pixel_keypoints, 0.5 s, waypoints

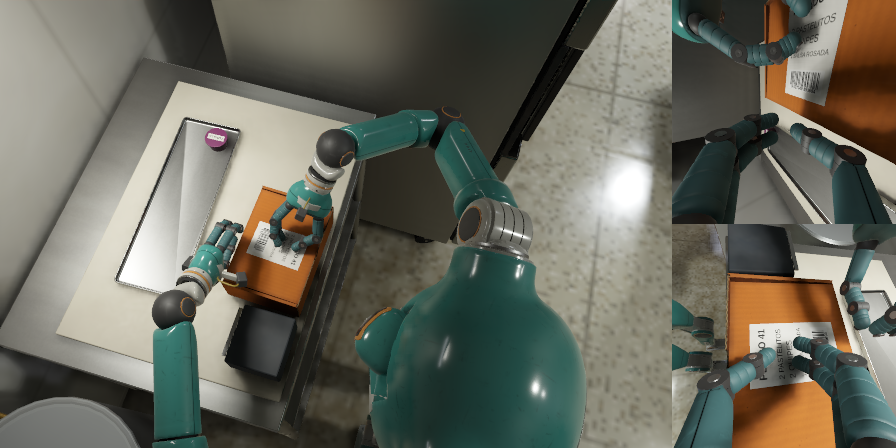R -97 36 1145, -41 75 52, -90 -44 -8, 18, tips 0 -18 145, 12 18 147, -12 16 146. L -209 23 1125, 27 -53 80, -17 79 58, 12, tips 0 16 145, 12 -14 147, -12 -14 147. Base. Camera 1186, 1 -39 -92

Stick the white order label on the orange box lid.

R469453494457528496437513495t500491504i500500500m500500500 L360583471388541477389516471t500506500i500494500m500494500 B500500500
